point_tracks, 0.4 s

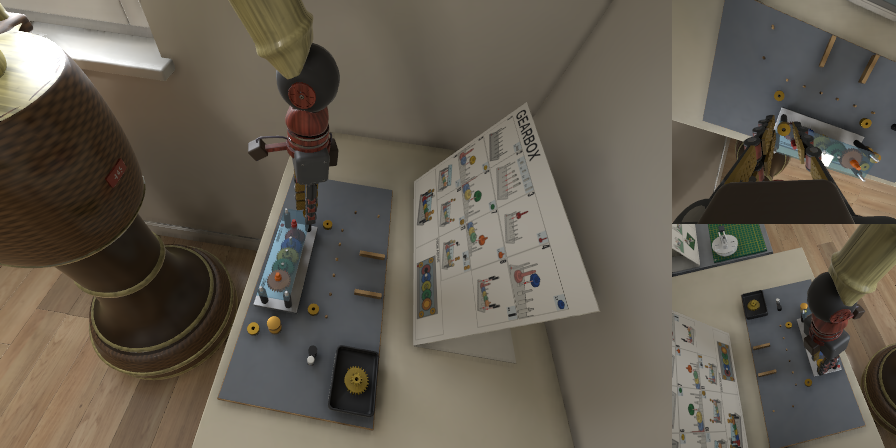R -56 -31 637, -7 57 82, 23 81 -54, 28. Base. Camera 606, 6 -57 -82
0: (307.5, 165.0, 0.538)
1: (305.5, 198.6, 0.650)
2: (309.8, 217.2, 0.624)
base: (0.000, 0.000, 0.000)

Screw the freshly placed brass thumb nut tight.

0: (307.4, 164.8, 0.539)
1: (304.8, 200.6, 0.647)
2: (309.9, 214.7, 0.627)
